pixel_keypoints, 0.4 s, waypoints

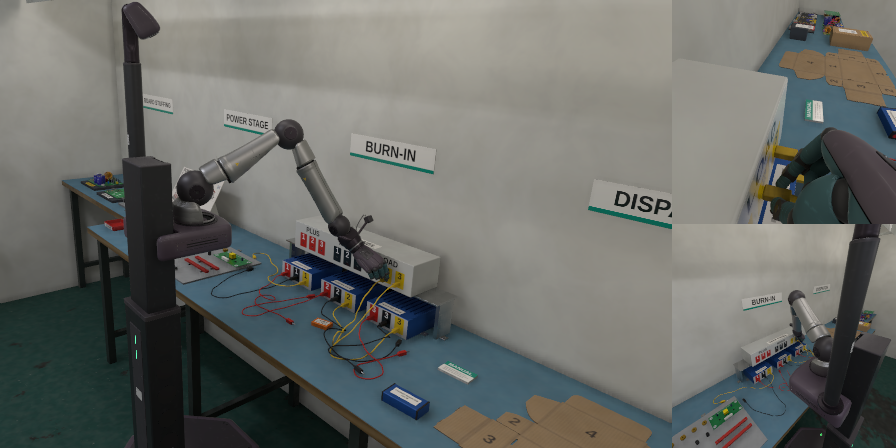R 163 185 1843, 35 76 55, 60 27 -76, 0, tips 13 38 123, 15 61 125, 7 45 63, -10 43 56, -22 42 51. Base. Camera 887, 5 -95 -29

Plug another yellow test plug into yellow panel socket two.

R534540499542575503548580496t502487501i500510500m500500504r500497503l500498505 B500500500
